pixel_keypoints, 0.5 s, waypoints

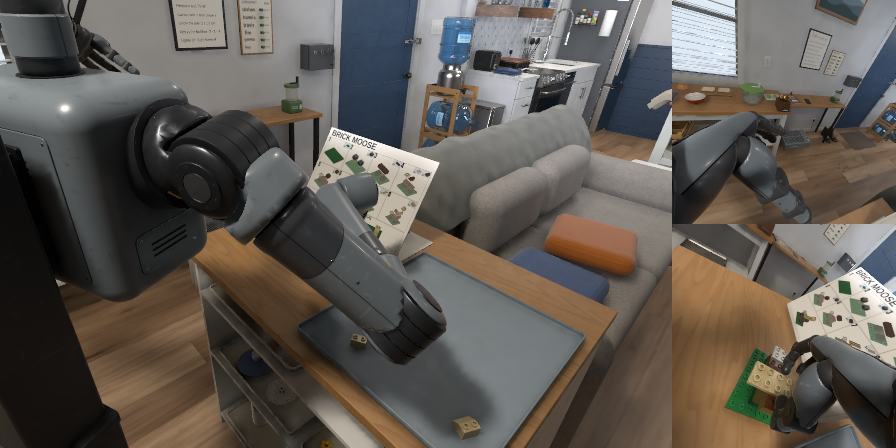R 9 62 987, -2 89 45, -16 -45 88, 17, tips 16 23 109, 26 67 110, 6 45 64, -14 43 57. L -494 -363 930, 55 38 74, 66 34 -67, 96, tips 17 13 122, 29 -106 123, 6 -107 125, -18 -107 121. Base. Camera 617, 4 -87 -48

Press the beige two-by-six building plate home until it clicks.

R503459509503530507499516516t501493499i501508499m500500509r500498508 L237212500 B500500500
